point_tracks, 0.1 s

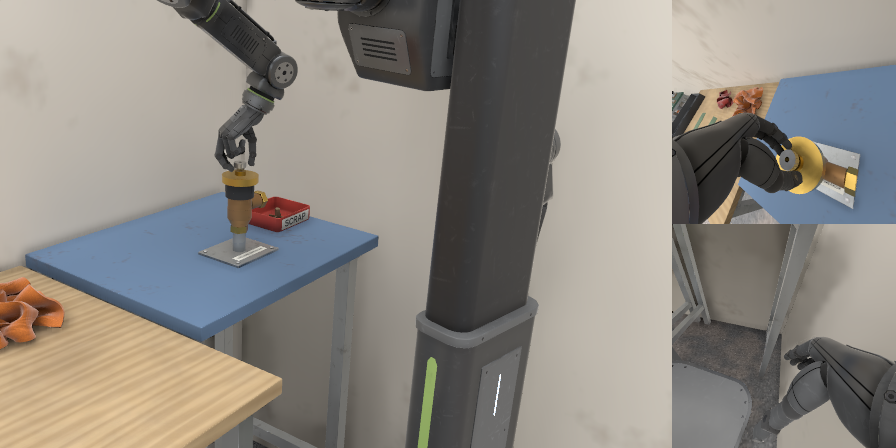R 244 263 1577, -26 96 2, -58 -18 80, 81, tips 13 -10 103, 18 89 104, 3 90 105, -11 90 102, -24 88 86. L -192 -123 1451, 12 91 40, 94 -24 26, 30, tips 13 -18 105, 20 -60 105, 5 -60 105, -8 -33 55, -18 -33 50. Base. Camera 1402, 6 -94 -34
0: (462.2, 290.8, 1.574)
1: (464.0, 351.3, 1.537)
2: (431.5, 336.9, 1.617)
3: (0.013, -0.010, 0.103)
4: (0.018, 0.089, 0.104)
5: (0.003, 0.090, 0.105)
6: (-0.011, 0.090, 0.102)
7: (-0.024, 0.088, 0.086)
10: (228.7, 103.2, 1.404)
11: (251.2, 159.1, 1.458)
12: (227.1, 164.4, 1.445)
13: (0.013, -0.018, 0.105)
14: (0.020, -0.060, 0.105)
15: (0.005, -0.060, 0.105)
16: (-0.008, -0.033, 0.055)
17: (-0.018, -0.033, 0.050)
base: (0.000, 0.000, 0.000)

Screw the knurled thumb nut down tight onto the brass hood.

0: (462.3, 290.9, 1.573)
1: (464.0, 351.4, 1.536)
2: (431.5, 336.9, 1.616)
10: (229.2, 102.6, 1.401)
11: (250.0, 158.1, 1.460)
12: (226.9, 164.1, 1.440)
14: (0.020, -0.061, 0.105)
17: (-0.018, -0.033, 0.049)
